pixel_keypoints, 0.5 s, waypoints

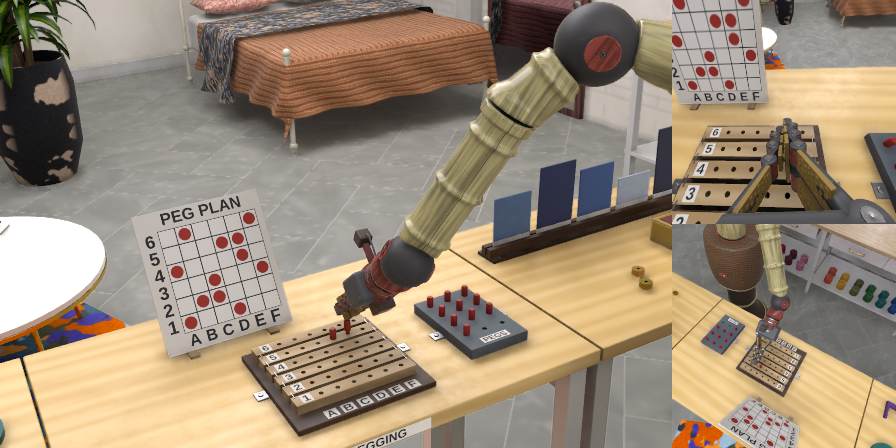R 14 152 1513, -34 34 87, 87 -24 44, 0. Camera 851, -5 -91 -41

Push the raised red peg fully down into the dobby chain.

R536618509506646507517640509
